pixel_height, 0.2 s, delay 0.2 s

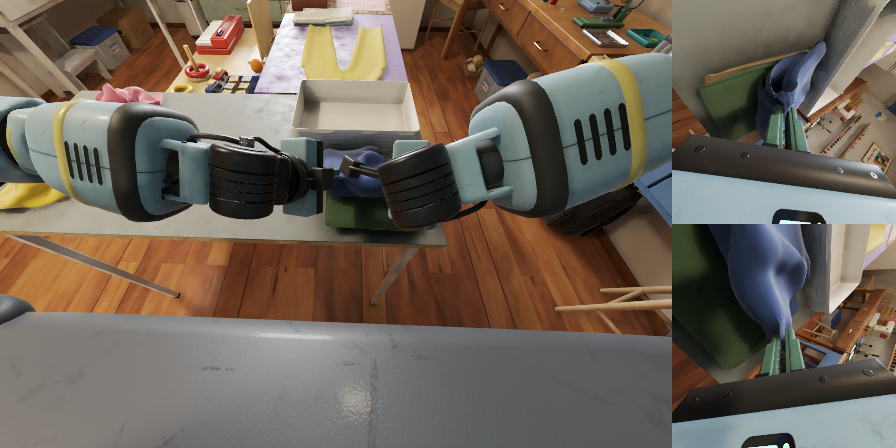R 127 326 295, 20 70 69, 2 -71 71, 6. L -7 324 297, 46 64 62, 2 -70 71, 5. Base. Camera 424, 0 86 51, 100 0 0

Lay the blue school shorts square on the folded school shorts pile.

R400198074501501500499 L331196076500500500495 B500500500
